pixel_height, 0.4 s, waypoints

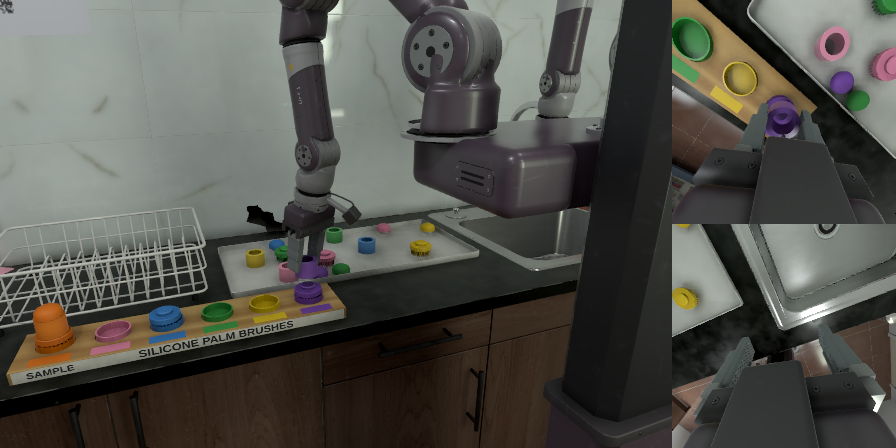R 471 251 1042, -2 99 13, 99 0 14, 94. L -71 352 837, -16 98 14, 65 0 76, 45. Base. Camera 451, -1 31 95, 100 2 0

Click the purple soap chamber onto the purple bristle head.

R539181200500500500500 L306269081500500500488 B500500500
